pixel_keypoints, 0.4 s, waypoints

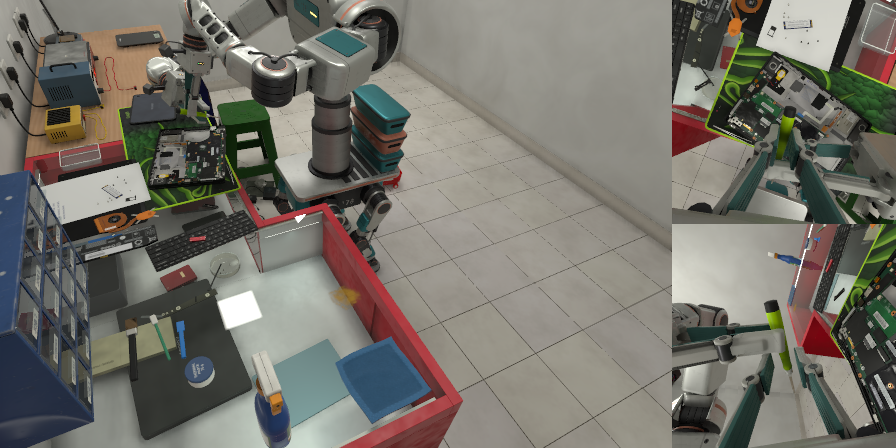R -412 -339 1270, 66 62 -43, -41 77 48, 32. L -433 -342 1235, -26 81 53, -58 -57 59, 14. Camera 1595, 3 -73 -68

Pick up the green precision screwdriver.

R346305500366328504364339495 L357266500353324498356329502
